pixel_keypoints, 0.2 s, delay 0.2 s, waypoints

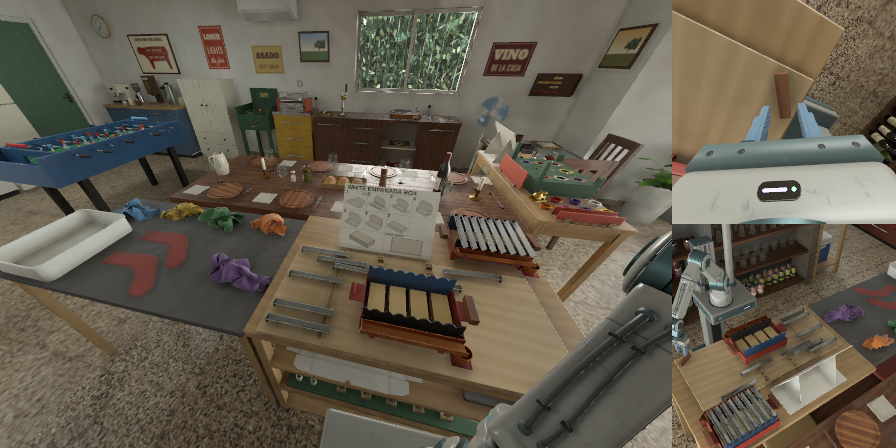R 635 372 553, 0 81 59, 29 56 -77, 39. Base. Camera 726, 0 -81 -59

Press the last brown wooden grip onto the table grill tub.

R785693518737707515764746516 B500500501
